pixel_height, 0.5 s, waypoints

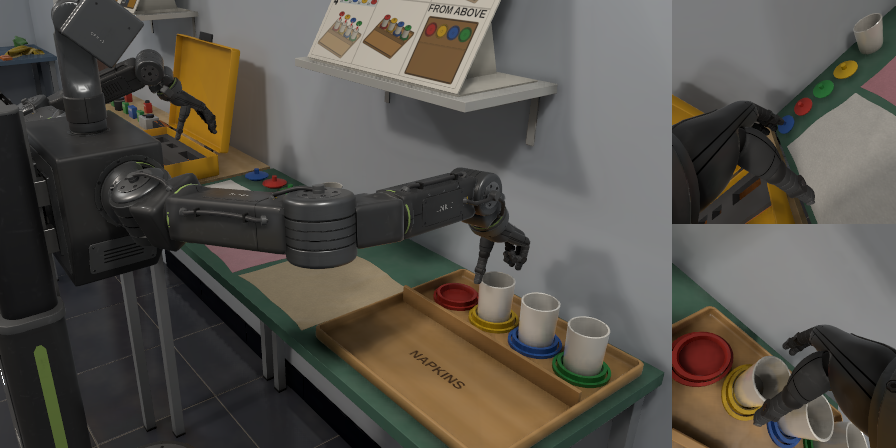R 281 538 999, 0 100 0, 81 0 59, 81, tips 13 -9 104, 20 87 105, 5 87 105, -8 33 56, -18 33 50. L -362 462 1609, 0 100 0, -81 0 -58, 81, tips 13 10 103, 18 -89 104, 3 -90 105, -11 -90 102, -24 -88 86. Base. Camera 645, 0 41 91, 100 0 0

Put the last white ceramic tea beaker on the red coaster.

R429225119499500500500t500500500i500500500m500500500r500500500l500500499 L195132182 B500500500
